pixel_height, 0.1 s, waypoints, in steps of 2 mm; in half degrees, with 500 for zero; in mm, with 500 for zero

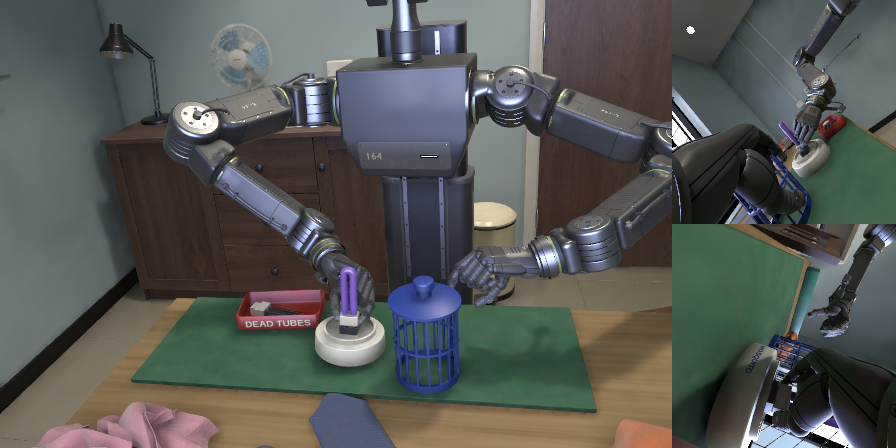R -26 515 826, -19 44 -88, 96 -8 -25, 14, tips 5 22 103, 13 58 105, 5 38 53, -9 36 47, -19 35 43. L 160 482 818, -62 78 1, 78 62 -1, 26, tips 12 -13 105, 12 -66 105, 5 -36 62, -8 -33 56, -18 -33 50. Camera 1357, -4 39 92, 100 9 0

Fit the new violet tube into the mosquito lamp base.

R350319419500500498487t502516496i502485496m500500500r500500501l500500500 L466292438500499500501t500501500m500499500r500499499l500500499
